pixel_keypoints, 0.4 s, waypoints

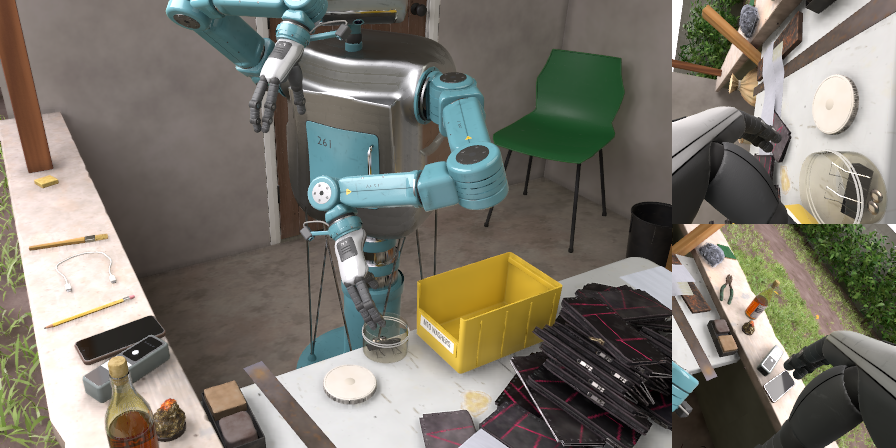R -100 -201 1245, 1 89 46, -56 39 -73, 96, tips 15 -12 123, 21 106 124, 4 106 125. L 73 148 1242, 51 77 38, 4 -46 89, 96, tips 15 17 120, 21 -111 122, 4 -110 123. Camera 816, -1 -89 -46

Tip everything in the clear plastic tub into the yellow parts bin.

R443243500 L508559507540604506541657507t500500500i500500500m500500500
